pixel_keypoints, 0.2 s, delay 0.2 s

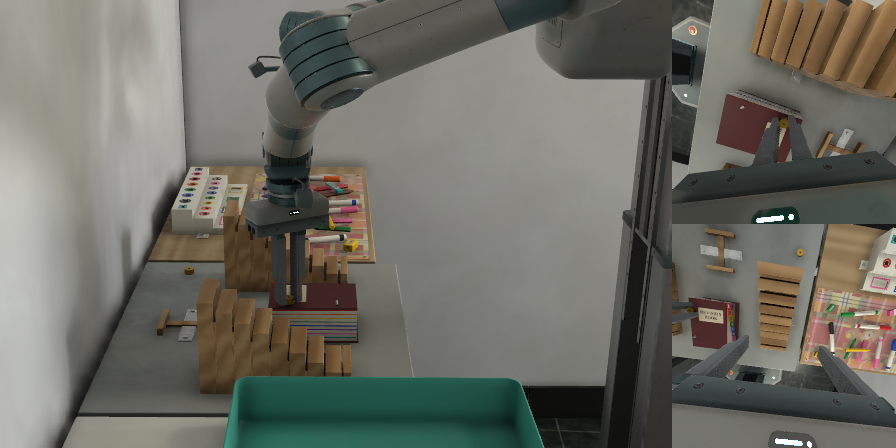R -60 -97 1863, -1 94 34, 0 -34 94, 128. L -79 117 1657, -1 94 34, -88 16 -45, 17. Base. Camera 760, 1 -94 -34

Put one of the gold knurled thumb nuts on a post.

R467327500 L451503501446613492458596510 B500500500
